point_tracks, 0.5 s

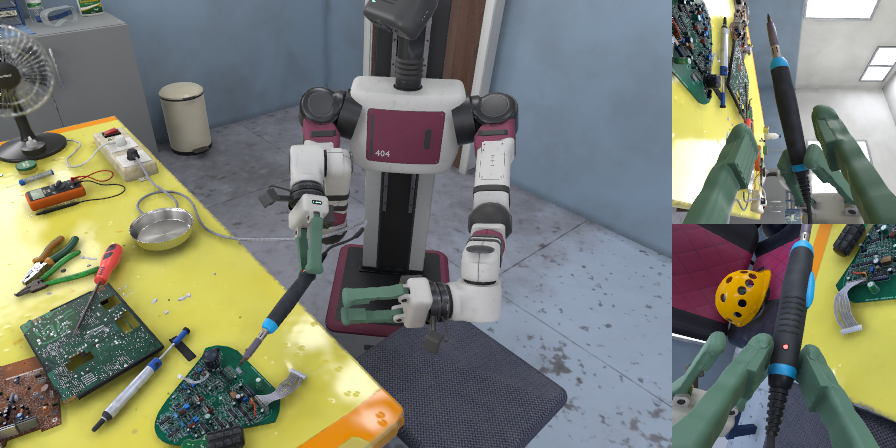R -43 76 807, 6 90 -42, -39 41 82, 19. L 25 132 764, -100 4 -7, 3 -64 -77, 44. Camera 703, -1 -82 -57
0: (306.7, 204.7, 0.857)
1: (313.5, 264.0, 0.791)
2: (305.4, 271.6, 0.823)
10: (424.4, 301.7, 0.772)
11: (351.7, 295.4, 0.739)
12: (349.6, 315.5, 0.788)

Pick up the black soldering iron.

0: (306.6, 204.6, 0.857)
1: (311.1, 265.8, 0.799)
2: (307.0, 269.7, 0.815)
10: (400.6, 299.1, 0.776)
11: (327.4, 293.7, 0.744)
12: (326.6, 312.0, 0.789)
